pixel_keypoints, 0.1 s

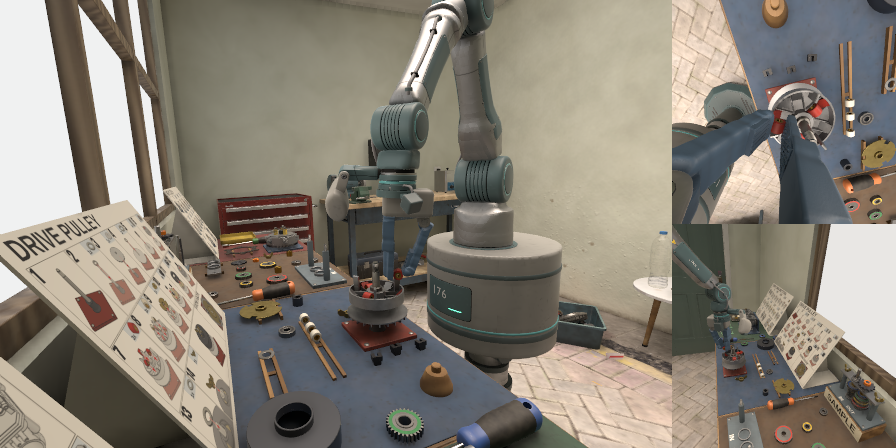R 103 84 580, -1 98 18, -99 -4 15, 15. Base. Camera 300, -5 -99 -16

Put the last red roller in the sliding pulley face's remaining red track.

R559475502564575503547573501 B500500500
